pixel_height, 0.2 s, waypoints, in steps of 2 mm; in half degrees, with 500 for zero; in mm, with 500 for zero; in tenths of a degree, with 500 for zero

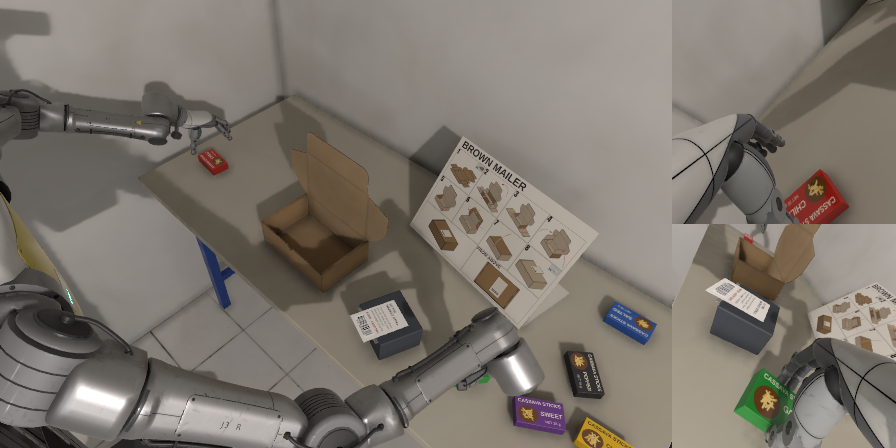R 261 964 468, 0 100 -1, -15 1 99, 52, tips 13 15 134, 25 83 135, 7 84 136, -11 80 131. L -415 940 1225, 1 99 16, -81 11 -58, 104, tips 9 10 133, 25 -112 135, 6 -113 135, -12 -113 131. Base. Camera 1890, -1 73 68, 100 1 0

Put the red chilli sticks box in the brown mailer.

R462365463500500500485t500521496i499489498m500494499r500497499 L207140475485495501500t500500500i500500500m500500500r500500500 B500500500
